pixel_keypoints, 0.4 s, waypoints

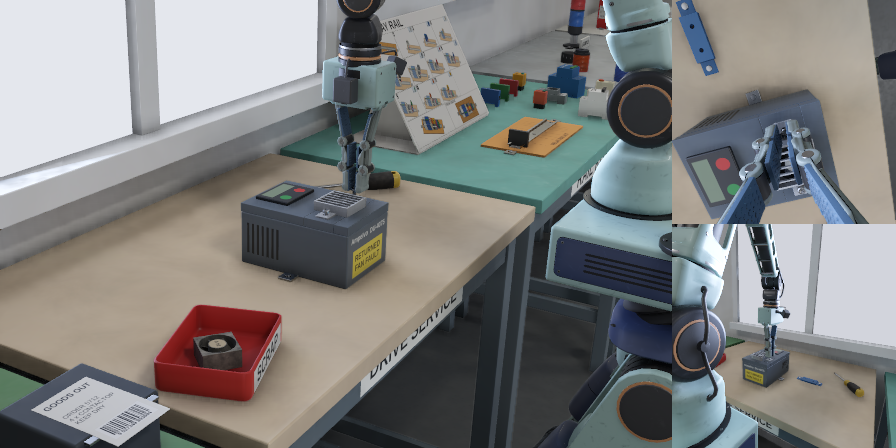R 31 -72 1438, -2 93 36, 86 20 -47, 9. Base. Camera 593, 3 -93 -36

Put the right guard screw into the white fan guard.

R521324503514434501524438504 B500500500
